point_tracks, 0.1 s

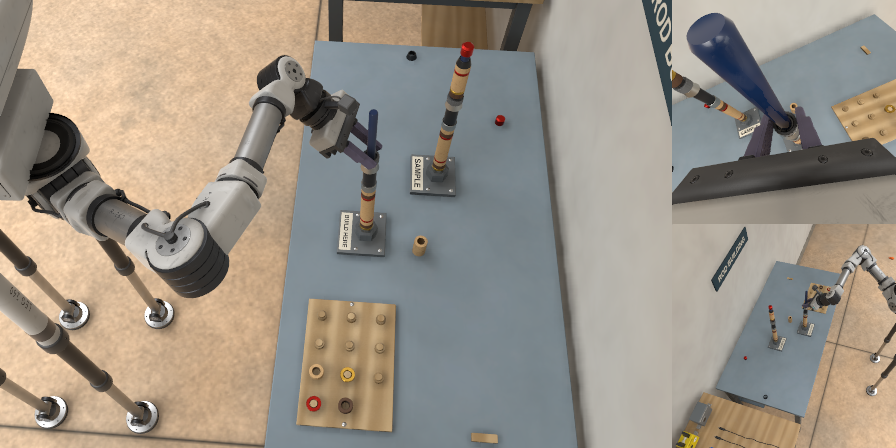R 66 -130 1180, 71 51 49, -28 84 -46, 32. Base. Camera 1267, 0 -49 -87
0: (324.2, 115.0, 1.122)
1: (374.1, 142.3, 1.192)
2: (367.0, 164.2, 1.168)
base: (0.000, 0.000, 0.000)

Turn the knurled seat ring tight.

0: (332.5, 102.6, 1.137)
1: (378.0, 144.6, 1.192)
2: (363.1, 161.6, 1.174)
